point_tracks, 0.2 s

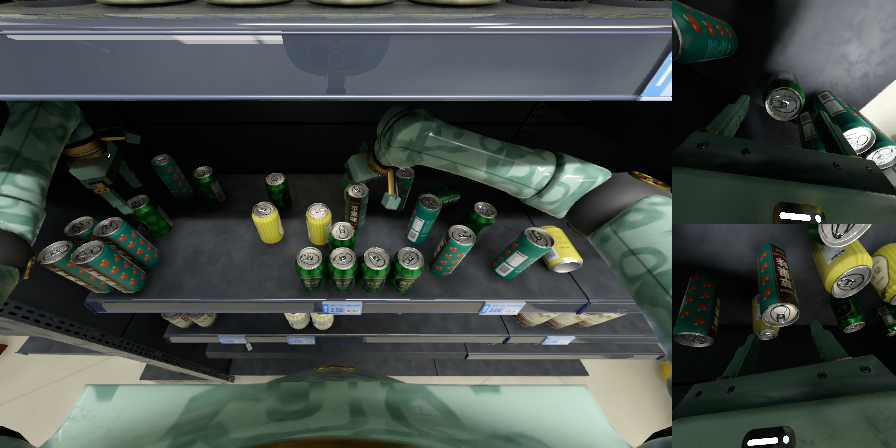R 56 -106 538, -24 13 96, -91 32 -27, 71. L -517 -72 564, 0 64 77, 34 72 -60, 92. Base. Head 0 50. Camera 525, 0 -64 -77
0: (380.3, 158.6, 0.423)
1: (374.7, 173.9, 0.551)
2: (341.3, 183.9, 0.526)
10: (89.4, 152.2, 0.472)
11: (124.7, 209.5, 0.530)
12: (134.1, 180.8, 0.598)
base: (0.000, 0.000, 0.000)
head: (0.001, 0.873)

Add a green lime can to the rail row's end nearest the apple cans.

0: (380.3, 158.7, 0.423)
1: (374.7, 173.9, 0.551)
2: (341.3, 183.9, 0.526)
10: (92.6, 155.6, 0.478)
11: (126.6, 212.0, 0.536)
12: (136.7, 183.1, 0.605)
head: (-0.002, 0.872)
